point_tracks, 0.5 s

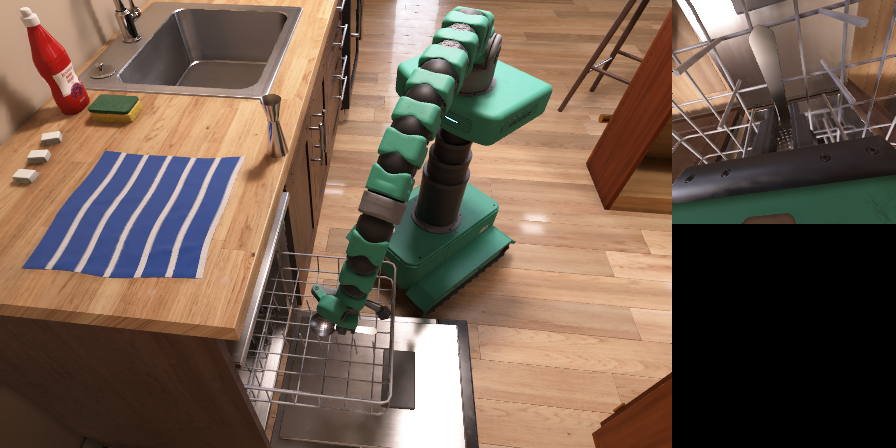R 18 266 1116, -13 65 75, -12 74 -66, 17. Camera 1477, -1 -66 -75
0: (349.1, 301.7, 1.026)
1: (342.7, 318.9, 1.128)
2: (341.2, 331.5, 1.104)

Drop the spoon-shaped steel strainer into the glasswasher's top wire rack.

0: (349.2, 305.7, 1.041)
1: (342.5, 325.1, 1.138)
2: (341.7, 332.0, 1.124)
